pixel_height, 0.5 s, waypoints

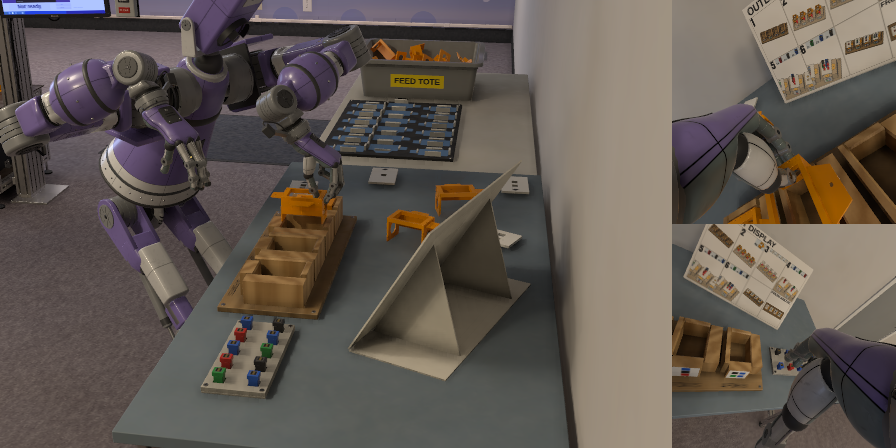R -297 596 1648, 0 100 0, 76 0 -65, 96, tips 15 -12 123, 21 106 124, 4 106 125, -13 107 122. L -32 711 1831, -2 100 -2, -98 -1 18, 6, tips 15 -36 125, 23 -57 126, 6 -57 125, -11 -43 56. Base. Camera 843, 0 39 92, 100 0 0

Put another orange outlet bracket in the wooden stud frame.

R183174248t500500500i500500500m500500500r500500500 L321204110500500500494t501482494i499508497m500508496r500500500 B500500500
